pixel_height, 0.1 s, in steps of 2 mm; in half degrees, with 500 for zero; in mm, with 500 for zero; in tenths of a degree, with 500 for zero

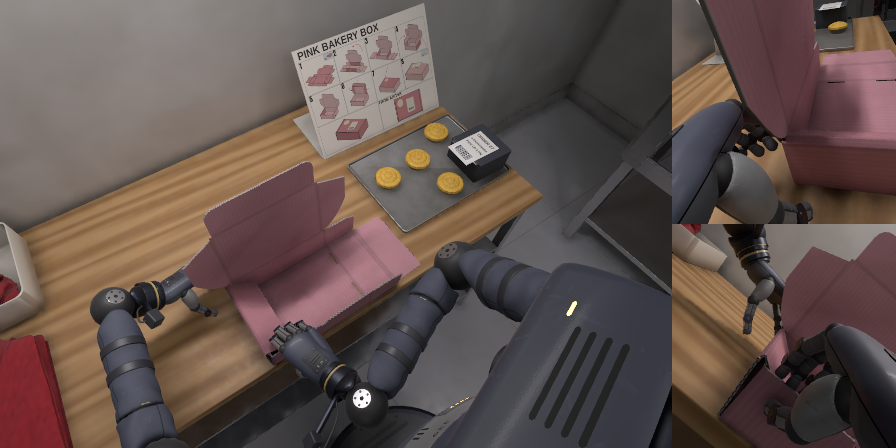R -107 861 246, -43 81 40, -61 -58 54, 20, tips 17 32 123, 20 71 125, 4 64 125, -13 61 122, -27 62 109. L -255 871 366, 53 85 -3, -43 24 -87, 62, tips 15 -8 124, 22 -85 125, 4 -86 125, -13 -86 121, -27 -88 109. Base. Camera 1728, 0 84 54, 100 0 0

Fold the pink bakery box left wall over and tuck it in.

R283348428499500497485t499501500i501491499m500500500r500500500l500500500 L221297427496488491533t500515500i500477498m500484500r500487500l500489496 B500500500
